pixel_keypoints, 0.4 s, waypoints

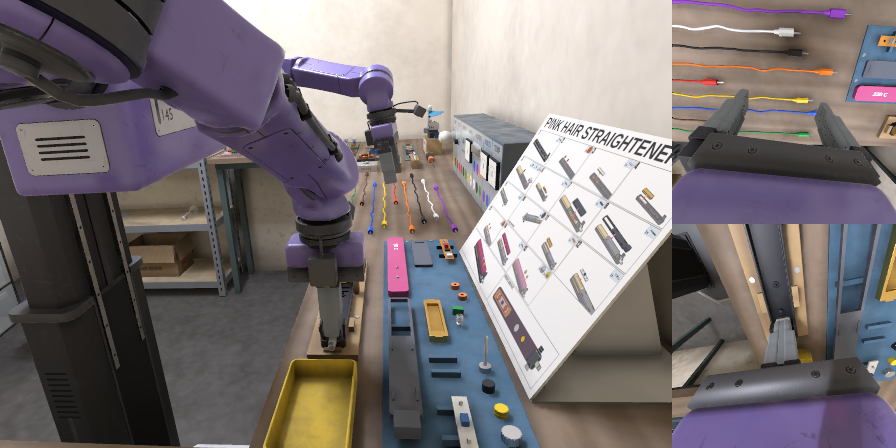R -5 133 578, 7 94 32, 99 -3 -13, 0. L 139 -124 1054, 22 94 28, -24 33 -91, 94. Base. Camera 348, -7 -95 -32

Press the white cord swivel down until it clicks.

R490539509487662509505662508 L546350501553431501558416501 B500500500
